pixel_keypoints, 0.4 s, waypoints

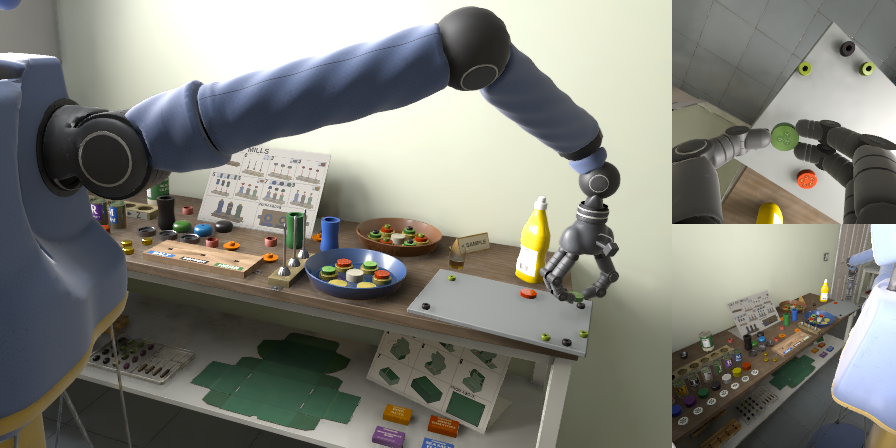R 519 160 1233, -5 95 32, -99 0 -16, 27, tips 0 -27 159, 15 22 160, -15 23 160. Base. Camera 577, 5 -95 -32

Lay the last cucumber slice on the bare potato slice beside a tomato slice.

R672503520672578519656579520t500502499i500499500m500499499 B500500500
